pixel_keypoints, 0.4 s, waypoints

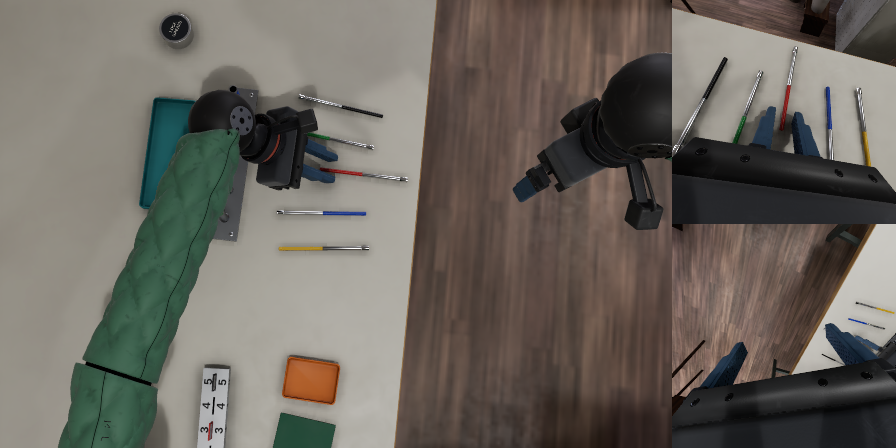R 274 -65 746, -1 17 98, -89 45 -9, 110. L -14 -89 979, 66 21 72, -13 98 -17, 24. Camera 967, 1 -17 -98

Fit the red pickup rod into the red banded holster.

R771370500773381500681453500 L434382505488436505492396505
